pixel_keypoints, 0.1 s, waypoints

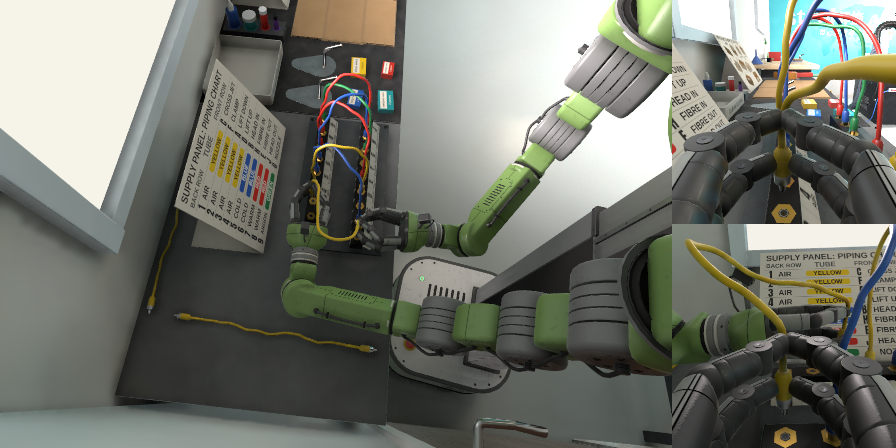R 63 4 941, -99 -13 -6, 10 -91 39, 0, tips 19 -2 145, 18 6 148, -18 10 146, -18 -12 146. L -57 -79 970, 9 -94 34, 100 10 2, 0, tips 19 3 146, 18 -7 147, -18 -12 145, -18 11 145. Base. Camera 1776, 3 -39 -92

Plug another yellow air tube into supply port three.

R574516519525512520525500520t500531477i500451458m500453462r500547464 L471524522t500466474i500547458m500545466r500457467 B500500499
